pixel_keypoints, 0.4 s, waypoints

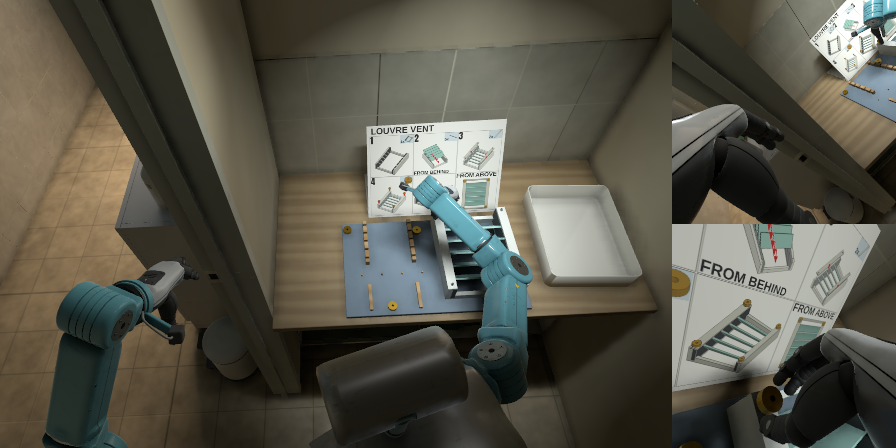R 319 -40 1381, 4 57 82, 75 -56 35, 33, tips 12 22 124, 22 71 125, 4 71 125. L -263 139 779, 4 57 82, -8 82 -57, 96, tips 15 12 123, 21 -106 124, 4 -106 125. Base. Camera 1216, -4 -57 -82

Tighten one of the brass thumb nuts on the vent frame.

R607441501594487499608470503t503500500i500500500m500500500 L322568500 B500500500
